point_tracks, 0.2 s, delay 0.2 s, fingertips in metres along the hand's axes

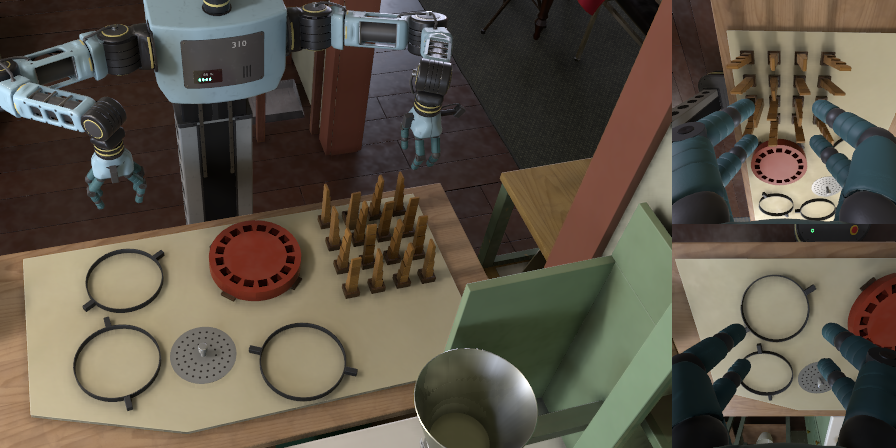R -474 -64 1747, -7 65 76, 96 -17 24, 65, tips 19 -40 131, 19 40 131, -19 41 131, -19 -40 131. L 185 -161 1815, -7 65 76, 28 74 -61, 48, tips 19 32 131, 19 -33 131, -19 -33 131, -19 33 131. Base. Camera 2455, 7 -65 -76
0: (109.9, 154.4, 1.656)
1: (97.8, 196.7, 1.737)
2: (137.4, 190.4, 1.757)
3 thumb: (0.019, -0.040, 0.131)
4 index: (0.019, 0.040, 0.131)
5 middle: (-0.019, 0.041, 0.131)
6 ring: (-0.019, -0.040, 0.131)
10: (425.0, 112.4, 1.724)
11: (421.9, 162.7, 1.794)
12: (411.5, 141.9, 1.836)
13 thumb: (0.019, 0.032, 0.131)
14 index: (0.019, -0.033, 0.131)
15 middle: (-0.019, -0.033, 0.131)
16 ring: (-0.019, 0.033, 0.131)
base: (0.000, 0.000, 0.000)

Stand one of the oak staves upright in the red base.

0: (110.1, 154.5, 1.656)
1: (98.1, 196.8, 1.737)
2: (137.4, 190.6, 1.757)
5 middle: (-0.019, 0.040, 0.131)
10: (423.7, 149.9, 1.784)
11: (419.0, 193.4, 1.861)
12: (412.5, 179.9, 1.888)
13 thumb: (0.019, 0.018, 0.129)
14 index: (0.019, -0.013, 0.128)
15 middle: (-0.019, -0.013, 0.128)
16 ring: (-0.019, 0.013, 0.128)
